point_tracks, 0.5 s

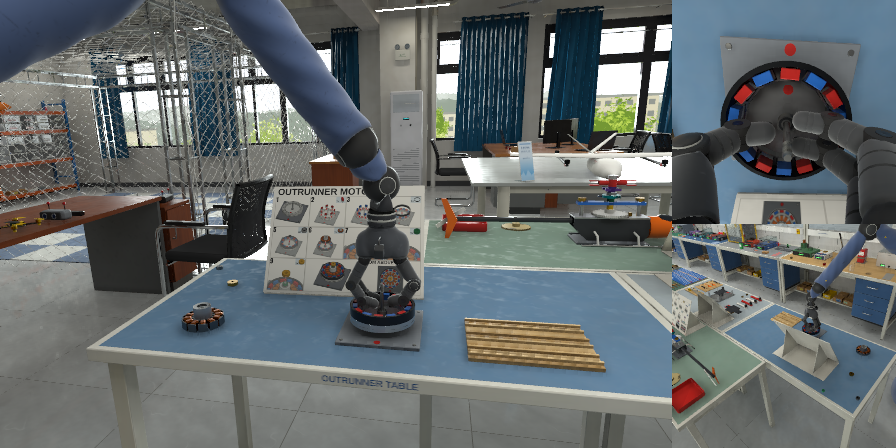R 102 174 971, 4 97 22, -97 -1 24, 16, tips 0 -21 159, 15 18 160, -15 18 160. Base. Camera 441, -4 -97 -23
0: (381.3, 250.4, 0.944)
1: (390.8, 304.2, 0.967)
2: (374.1, 303.2, 0.976)
3: (0.000, -0.021, 0.159)
4: (0.015, 0.018, 0.160)
5: (-0.015, 0.018, 0.160)
base: (0.000, 0.000, 0.000)

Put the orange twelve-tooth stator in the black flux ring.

0: (377.5, 217.3, 0.928)
1: (393.9, 273.0, 0.947)
2: (363.6, 271.8, 0.963)
3: (0.000, -0.036, 0.159)
4: (0.015, 0.035, 0.160)
5: (-0.015, 0.034, 0.160)
